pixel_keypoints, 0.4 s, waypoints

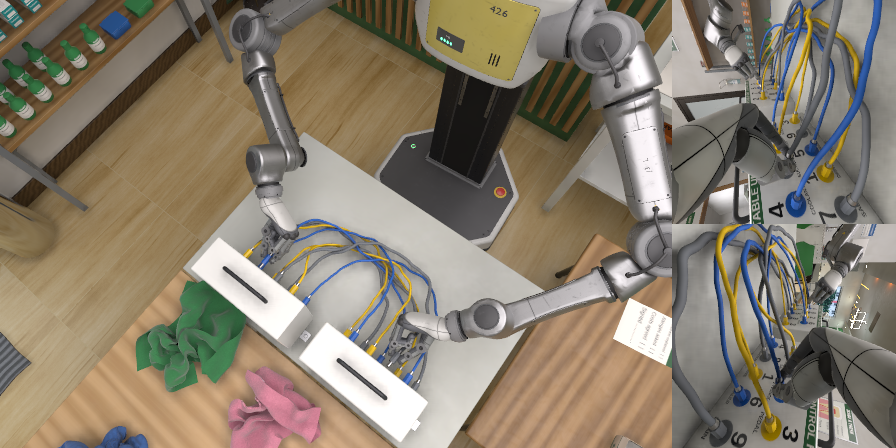R -163 77 1210, -44 83 34, 80 53 -27, 2, tips 16 38 134, 17 63 136, 7 49 67, -12 47 59. L 138 291 1106, -48 81 35, 77 57 -28, 2, tips 16 -37 134, 18 -62 136, 7 -49 67, -11 -47 59. Base. Camera 1252, -8 -35 -93

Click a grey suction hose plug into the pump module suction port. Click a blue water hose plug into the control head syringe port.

R453484501431543500435548501t502518494i503482493m500500499r500500500 L589633500563696501557688499t503481494i502519493m500500500r500500500 B500500500
